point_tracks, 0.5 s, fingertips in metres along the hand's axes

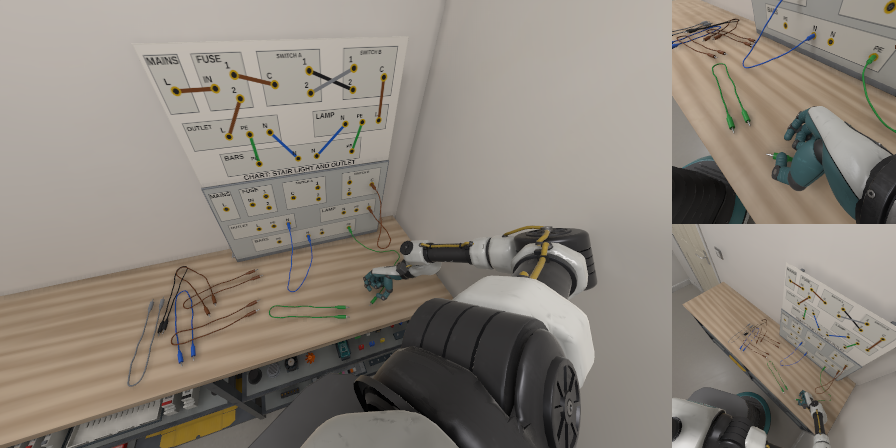R 130 248 784, -32 91 24, -67 -40 62, 11, tips 17 29 107, 17 66 108, 6 43 74, -10 40 66, -21 39 60. Base. Head -43 43. Camera 750, 0 -73 -68
0: (385.0, 264.0, 0.755)
1: (375.6, 296.6, 0.774)
2: (368.8, 291.3, 0.794)
3 thumb: (0.017, 0.029, 0.107)
4 index: (0.017, 0.066, 0.108)
5 middle: (0.006, 0.043, 0.074)
6 ring: (-0.010, 0.040, 0.066)
7 little: (-0.021, 0.039, 0.060)
base: (0.000, 0.000, 0.000)
head: (-0.753, 0.748)

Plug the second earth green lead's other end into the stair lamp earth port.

0: (389.2, 268.2, 0.758)
1: (377.8, 298.8, 0.786)
2: (370.8, 293.3, 0.802)
3 thumb: (0.017, 0.028, 0.106)
5 middle: (0.006, 0.044, 0.074)
head: (-0.755, 0.748)
